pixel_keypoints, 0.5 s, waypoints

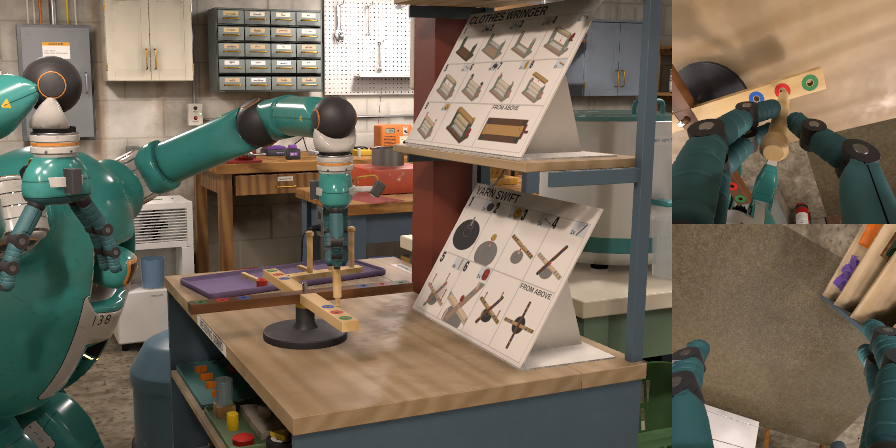R -354 58 1094, 0 99 16, 65 -12 75, 126, tips 0 -75 146, 12 74 147, -12 74 147. L 1 57 1432, 2 98 20, 2 20 -98, 5, tips 0 11 145, 12 -11 146, -12 -12 147. Base. Camera 470, 0 -99 -16

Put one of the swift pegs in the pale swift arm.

R222428500i500500500m500500500 L499449501500555503499551499t500498499i500501499m500503499 B500500500
